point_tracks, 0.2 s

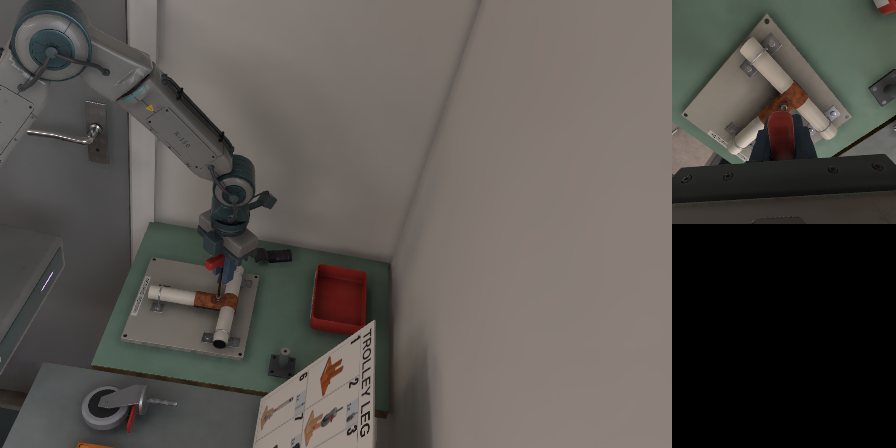R -215 91 1269, -19 74 65, 74 54 -40, 17. Base. Camera 1041, 19 -74 -65
0: (227.8, 224.7, 1.191)
1: (215.7, 265.4, 1.277)
2: (228.8, 276.6, 1.262)
base: (0.000, 0.000, 0.000)

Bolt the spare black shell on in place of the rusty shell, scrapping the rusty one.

0: (228.4, 225.1, 1.191)
1: (221.5, 268.0, 1.275)
2: (224.1, 275.5, 1.262)
